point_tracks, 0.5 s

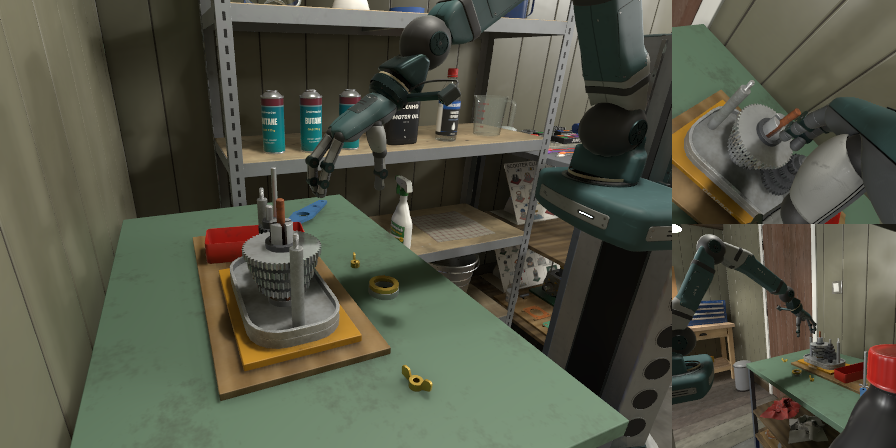R 22 -61 622, -7 92 39, -91 11 -41, 89, tips 15 -5 124, 24 99 126, 7 99 125. Camera 1176, 1 -92 -38
0: (356.2, 103.6, 0.575)
1: (379.6, 181.5, 0.644)
2: (316.8, 186.4, 0.600)
3: (0.015, -0.005, 0.124)
4: (0.024, 0.099, 0.126)
5: (0.007, 0.099, 0.125)

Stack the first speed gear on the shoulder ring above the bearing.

0: (306.7, 89.9, 0.529)
1: (329.9, 176.2, 0.603)
2: (260.1, 177.4, 0.550)
